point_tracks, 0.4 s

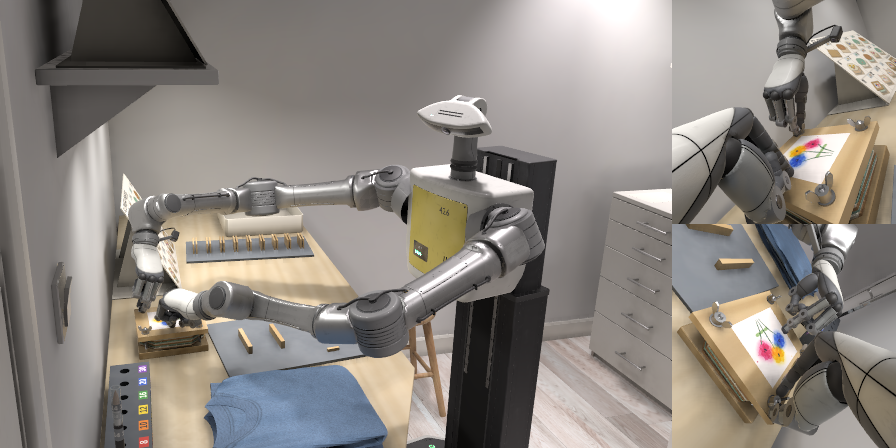R -480 202 1642, -32 93 17, 50 32 -81, 4, tips 16 34 135, 17 62 136, 6 47 80, -11 43 72. L -384 238 1564, -38 70 61, 81 57 -15, 0, tips 22 -47 87, 18 -55 135, 7 -47 81, -11 -44 71. Base. Camera 772, 2 -95 -30
0: (155.2, 259.6, 1.622)
1: (140.5, 302.2, 1.652)
2: (143.0, 306.2, 1.633)
3: (0.016, 0.034, 0.135)
4: (0.017, 0.062, 0.136)
5: (0.006, 0.047, 0.080)
6: (-0.011, 0.043, 0.072)
10: (184.8, 291.3, 1.491)
11: (176.0, 326.2, 1.562)
12: (169.5, 321.2, 1.565)
13: (0.022, -0.047, 0.087)
14: (0.018, -0.055, 0.135)
15: (0.007, -0.047, 0.081)
16: (-0.011, -0.044, 0.071)
base: (0.000, 0.000, 0.000)

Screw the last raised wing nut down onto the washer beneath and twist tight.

0: (154.6, 261.3, 1.624)
1: (140.9, 304.2, 1.653)
2: (141.3, 307.4, 1.634)
3: (0.018, 0.047, 0.131)
4: (0.019, 0.050, 0.132)
5: (0.006, 0.047, 0.078)
6: (-0.011, 0.043, 0.069)
10: (184.0, 298.6, 1.496)
11: (176.3, 333.8, 1.566)
12: (169.7, 329.1, 1.569)
13: (0.023, -0.047, 0.087)
14: (0.019, -0.048, 0.132)
15: (0.006, -0.047, 0.081)
